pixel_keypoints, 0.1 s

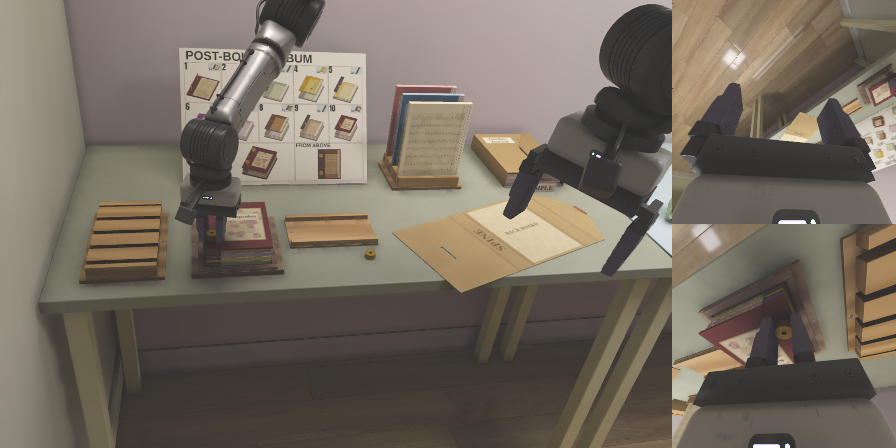R -222 13 1082, -9 83 55, -99 -10 -1, 19. L 223 6 586, -26 82 52, -74 -51 44, 94. Base. Camera 693, 9 -83 -54

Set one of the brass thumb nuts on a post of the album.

R375423502391513501361508502 L788340501 B500500500
